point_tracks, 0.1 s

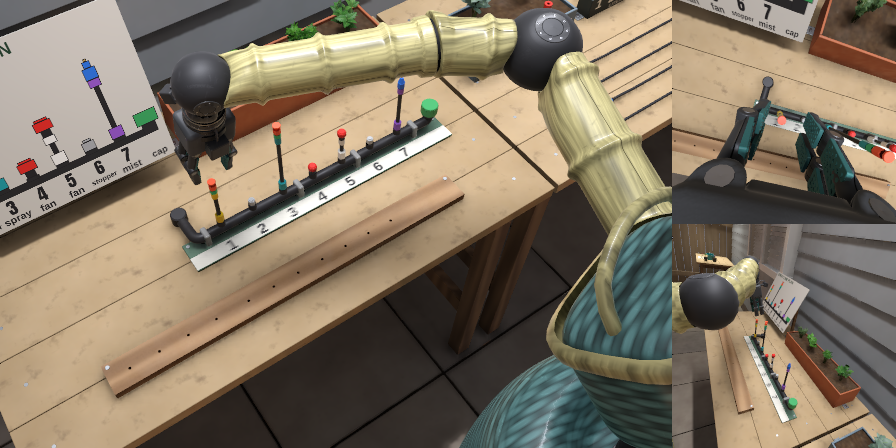R -215 -106 1208, -14 37 92, 83 -46 31, 46. Camera 1159, 0 -57 -82
0: (203.7, 123.2, 1.098)
1: (187.8, 167.9, 1.198)
2: (223.0, 150.9, 1.219)

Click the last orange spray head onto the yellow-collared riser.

0: (210.6, 124.4, 1.065)
1: (185.4, 174.3, 1.160)
2: (237.7, 149.0, 1.190)
